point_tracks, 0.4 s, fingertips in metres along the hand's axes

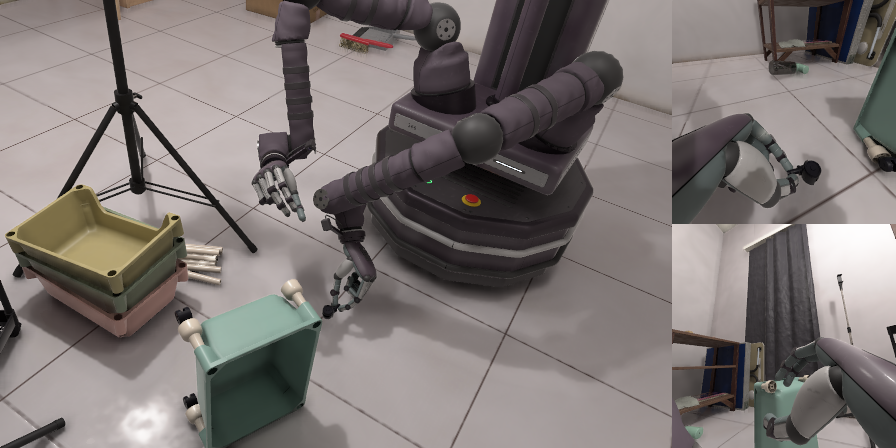R -85 -25 1124, 40 85 -35, -33 -22 -92, 46, tips 15 11 140, 24 73 140, 6 73 140, -9 32 70, -22 32 62. L 8 190 1273, -44 88 19, -79 -48 39, 0, tips 15 -32 139, 15 -51 140, 7 -36 70, -9 -35 60, -22 -34 54. Camera 1024, 11 -77 -63
0: (273.5, 164.3, 1.166)
1: (300.6, 214.5, 1.155)
2: (287.9, 207.0, 1.094)
3 thumb: (0.015, 0.011, 0.140)
4 index: (0.024, 0.073, 0.140)
5 middle: (0.006, 0.073, 0.140)
6 ring: (-0.009, 0.032, 0.070)
7 little: (-0.022, 0.032, 0.062)
10: (361.2, 259.4, 1.250)
11: (335.1, 301.0, 1.277)
12: (341.7, 305.6, 1.269)
13 thumb: (0.015, -0.032, 0.139)
14 index: (0.015, -0.051, 0.140)
15 middle: (0.007, -0.036, 0.070)
16 ring: (-0.009, -0.035, 0.060)
17 little: (-0.022, -0.034, 0.054)

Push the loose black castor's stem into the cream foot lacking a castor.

0: (273.5, 164.3, 1.166)
1: (300.6, 214.5, 1.155)
2: (287.9, 206.9, 1.094)
4 index: (0.024, 0.073, 0.141)
5 middle: (0.006, 0.072, 0.140)
10: (371.3, 258.8, 1.148)
11: (337.9, 288.5, 1.215)
12: (342.1, 295.7, 1.205)
13 thumb: (0.016, -0.037, 0.137)
14 index: (0.016, -0.045, 0.138)
15 middle: (0.007, -0.037, 0.067)
16 ring: (-0.009, -0.036, 0.059)
17 little: (-0.023, -0.035, 0.053)
